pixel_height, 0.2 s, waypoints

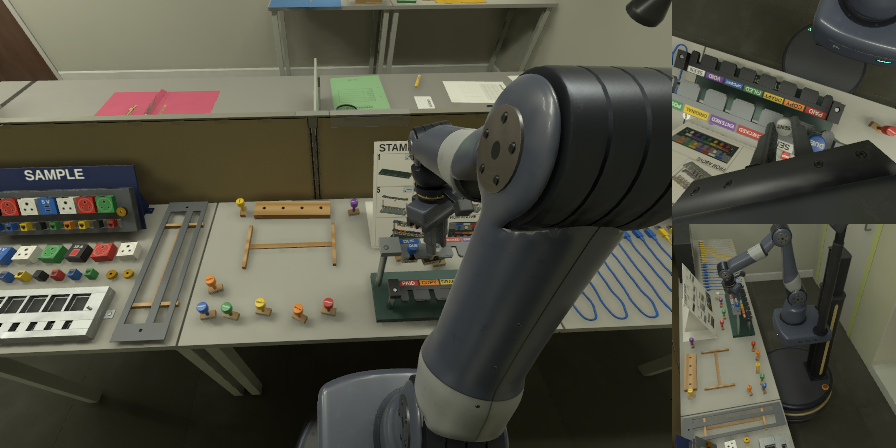R 214 518 378, 21 94 -27, -79 0 -61, 22. Head -3 50. Camera 717, 0 77 64, 100 0 0

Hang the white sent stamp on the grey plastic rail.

R434243193500500500478 E499500
